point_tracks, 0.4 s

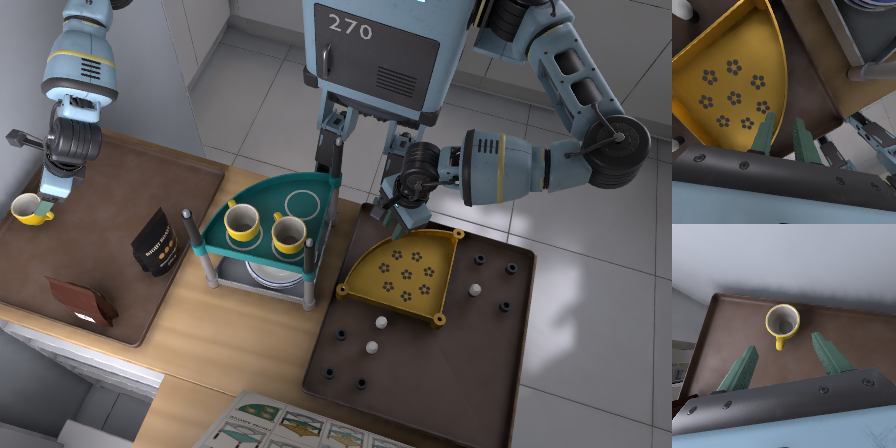R -593 -63 1084, -63 42 66, -9 -88 47, 76. L 120 9 1127, -16 53 83, -45 -79 41, 26. Base. Camera 1931, 5 -47 -88
0: (60.8, 162.9, 1.006)
1: (39.7, 212.3, 1.062)
2: (47.6, 172.3, 1.107)
10: (407.2, 195.0, 1.027)
11: (386.5, 219.0, 1.137)
12: (397.3, 236.1, 1.118)
base: (0.000, 0.000, 0.000)

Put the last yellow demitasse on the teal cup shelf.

0: (55.6, 166.4, 1.020)
1: (33.6, 214.8, 1.074)
2: (41.3, 175.2, 1.119)
10: (407.3, 194.9, 1.027)
11: (386.6, 218.9, 1.137)
12: (397.3, 236.0, 1.118)
